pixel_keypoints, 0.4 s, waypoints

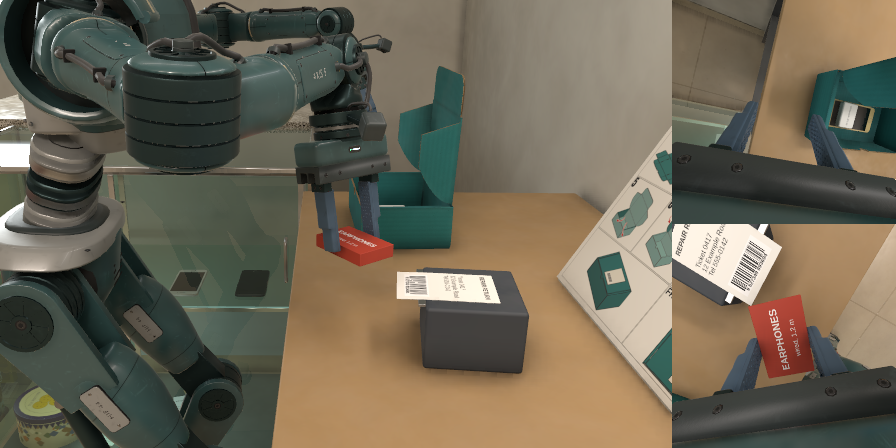R 20 15 783, 12 98 17, -78 20 -60, 53. L 76 -221 1334, 37 92 13, 5 12 -99, 60. Base. Camera 1204, 1 -95 -32

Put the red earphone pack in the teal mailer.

R511336658533450669516469661 L514260500 B500500500
